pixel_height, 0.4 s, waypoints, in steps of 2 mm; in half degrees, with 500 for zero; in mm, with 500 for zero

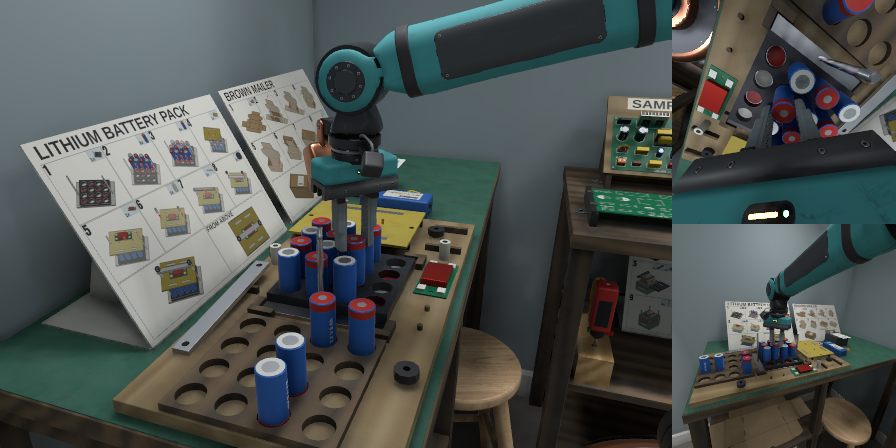R 23 306 688, 0 100 0, -90 0 -44, 31. Camera 1217, 0 38 92, 100 1 0

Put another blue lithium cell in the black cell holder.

R353248448500500500493
